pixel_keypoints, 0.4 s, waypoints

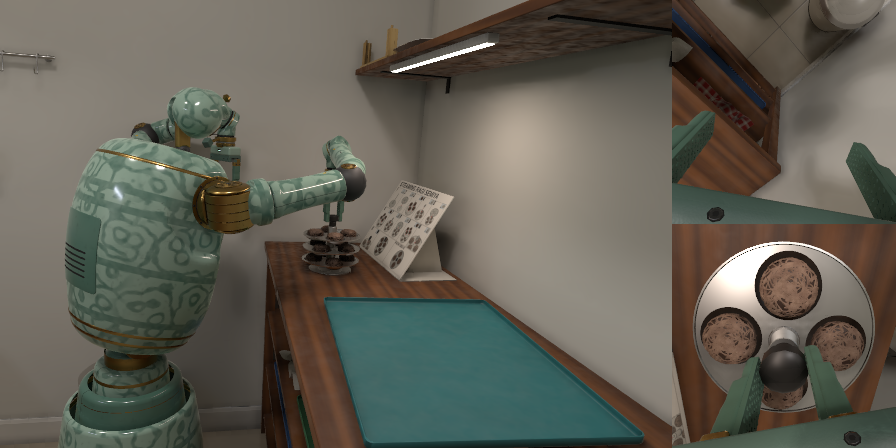R -10 -20 1549, -6 98 19, -87 4 -49, 35. L -375 -141 1666, -6 98 19, -72 -18 67, 110. Base. Camera 450, 6 -98 -19

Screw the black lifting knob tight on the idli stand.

R497432500502491487489489513 L389383500378433500400440500 B500500500
